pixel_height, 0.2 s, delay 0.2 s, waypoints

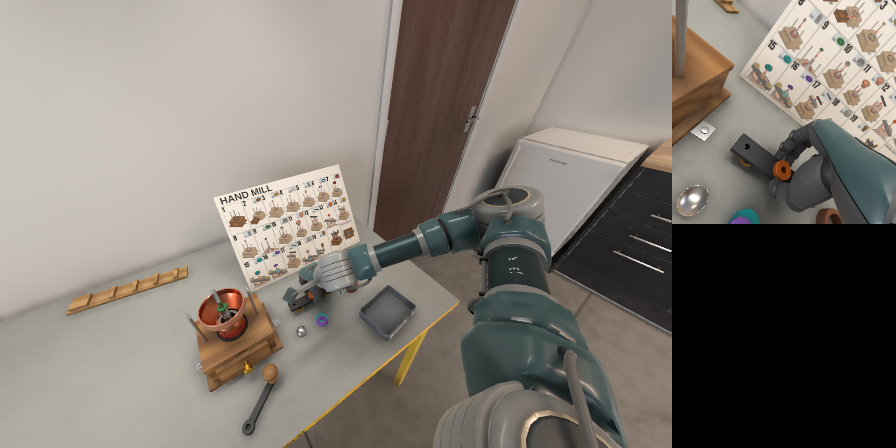R -68 555 385, 0 100 0, -56 0 83, 21, tips 15 28 124, 23 65 125, 6 64 126, -9 40 61, -20 39 55. Base. Camera 588, 0 61 79, 100 0 0

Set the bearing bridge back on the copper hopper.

R304285104500500500486t501514496i499494498m500493498r499500496l500500498 B500500500
